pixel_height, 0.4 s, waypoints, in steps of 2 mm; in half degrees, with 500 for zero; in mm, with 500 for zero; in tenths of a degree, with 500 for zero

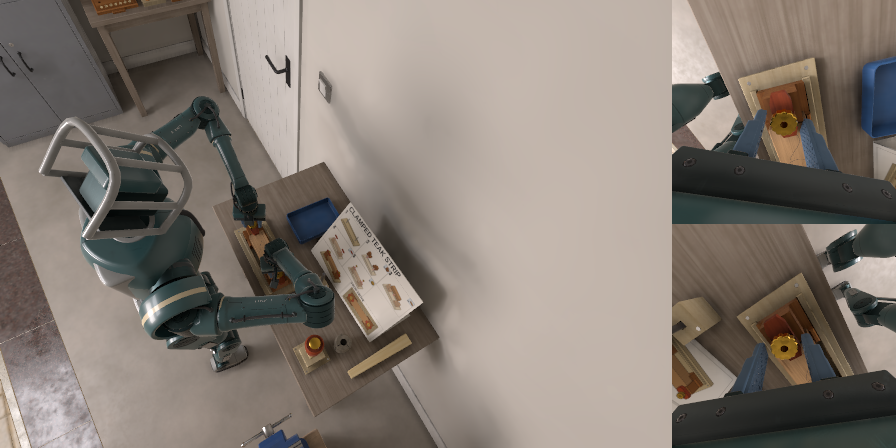R -76 1277 454, 0 100 -1, -98 0 -19, 43. L -187 1276 645, 1 100 1, 100 -1 3, 43. Base. Camera 2189, 9 88 46, 99 -10 0

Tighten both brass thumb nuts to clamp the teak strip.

R278272456500500500458 L252223457500500500458 B500500500
